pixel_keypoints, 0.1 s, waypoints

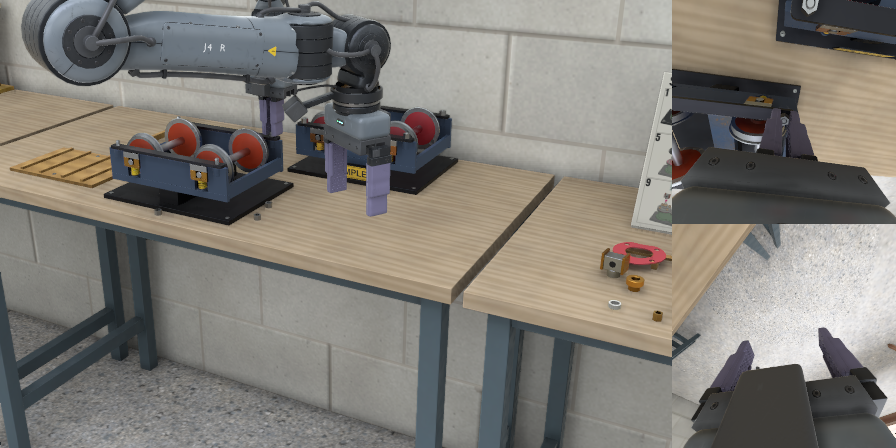R 28 -42 1197, 0 92 39, 51 33 -79, 94. L -131 -197 1773, 0 92 38, 85 20 -48, 12. Base. Camera 638, 0 -92 -39

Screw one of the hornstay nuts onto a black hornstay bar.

R519329500498436500541473500 L433271499437359497434355501 B500500500
